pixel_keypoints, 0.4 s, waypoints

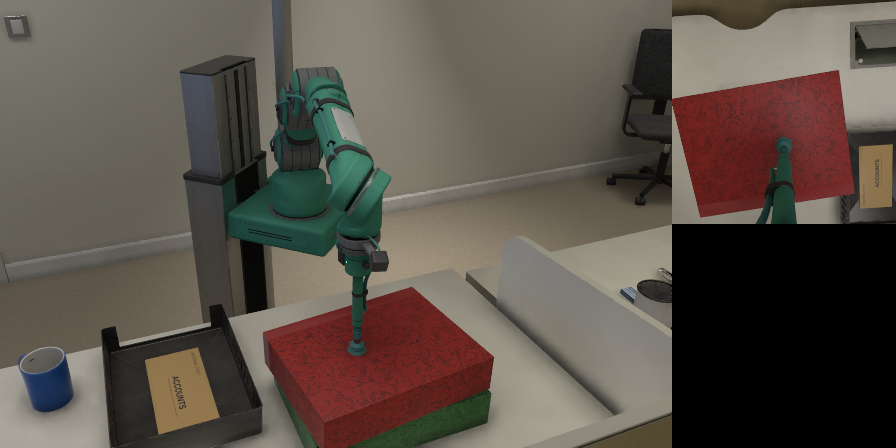R 37 221 1067, 0 89 45, -89 21 -41, 0. Camera 824, -1 -89 -45

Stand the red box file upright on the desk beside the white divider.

R521602503525685503515690503
